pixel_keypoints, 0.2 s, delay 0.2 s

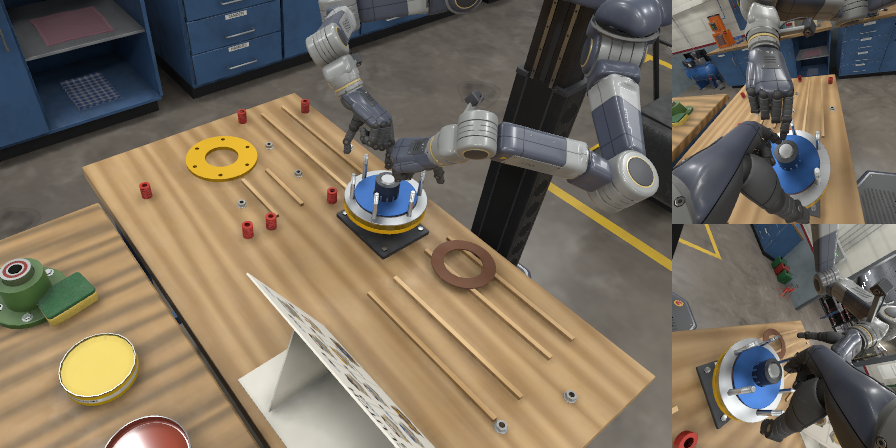R 69 -150 1179, -12 88 46, 92 27 -29, 54, tips 17 -1 124, 15 92 127, 6 44 74, -10 40 66, -21 39 59. L 158 -109 1145, 10 41 90, 92 30 -24, 69, tips 15 12 123, 13 -99 125, 6 -44 74, -10 -40 66, -21 -39 59. Base. Camera 896, 4 -72 -70

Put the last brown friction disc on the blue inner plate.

R541312499512387502553402497t498489499i500514497m500500499r500500500l500500500 L576371501596428500553409501t500500500i502493499m500500500r500499499l500500499
